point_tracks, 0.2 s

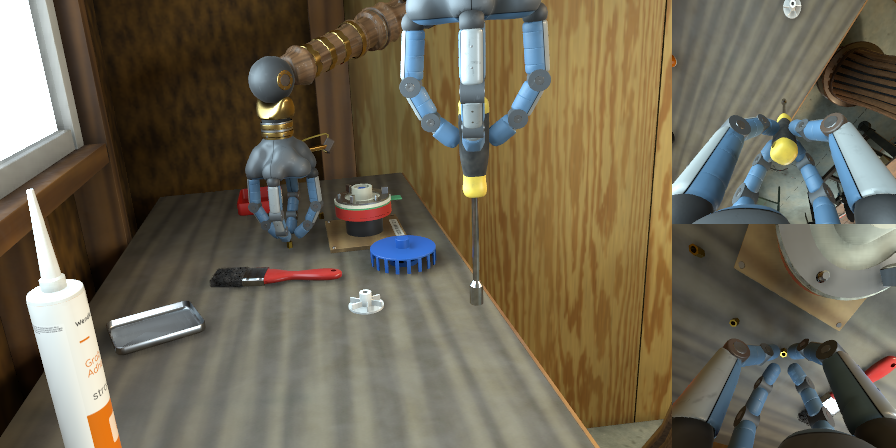R -92 10 1234, 8 94 32, -19 33 -93, 24, tips 0 -22 179, 21 0 179, 0 21 178, -21 0 179. L 141 -96 657, 8 94 32, 21 -33 92, 26, tips 0 23 177, 22 0 178, 0 -23 178, -21 0 177. Base. Camera 1383, -9 -94 -32
0: (280.4, 167.3, 1.196)
1: (290.1, 224.3, 1.255)
2: (284.2, 232.0, 1.214)
3: (0.000, -0.022, 0.179)
4: (0.021, 0.000, 0.179)
5: (0.000, 0.021, 0.178)
6: (-0.021, 0.000, 0.179)
10: (471.6, 5.4, 0.618)
11: (473.4, 124.7, 0.678)
12: (472.8, 133.8, 0.635)
13: (0.000, 0.023, 0.177)
14: (0.022, 0.000, 0.178)
15: (0.000, -0.023, 0.178)
16: (-0.021, 0.000, 0.177)
base: (0.000, 0.000, 0.000)

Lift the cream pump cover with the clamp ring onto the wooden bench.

0: (280.8, 142.6, 1.184)
1: (293.1, 199.9, 1.251)
2: (282.2, 210.0, 1.193)
3: (0.000, -0.032, 0.179)
4: (0.032, 0.000, 0.179)
5: (0.000, 0.032, 0.179)
6: (-0.032, 0.000, 0.179)
10: (471.8, 4.9, 0.617)
11: (473.5, 125.6, 0.671)
12: (473.1, 131.8, 0.642)
13: (0.000, 0.007, 0.168)
14: (0.006, -0.003, 0.170)
15: (0.001, 0.001, 0.163)
16: (-0.006, 0.001, 0.169)
